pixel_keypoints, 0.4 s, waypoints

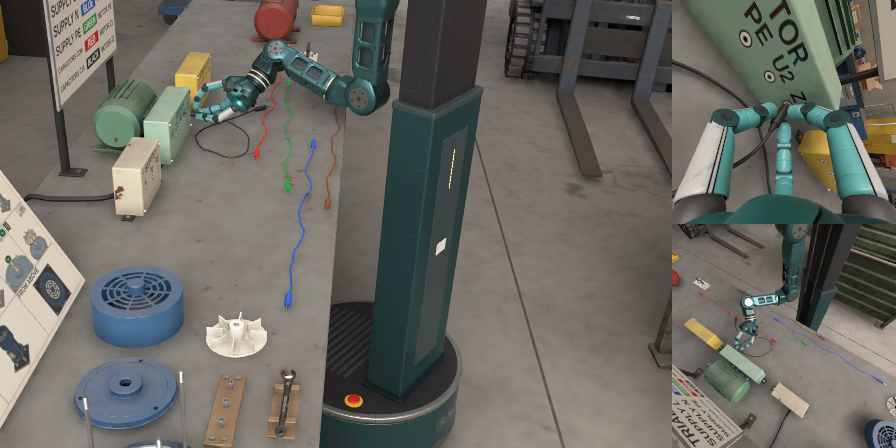R -346 -289 2011, -91 35 22, -18 -82 54, 17, tips 0 -18 152, 12 7 150, -16 9 152. Base. Camera 815, 5 -87 -49

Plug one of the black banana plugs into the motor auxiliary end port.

R412322508366345502367325503t500499500i504503502m500501501 B500500500
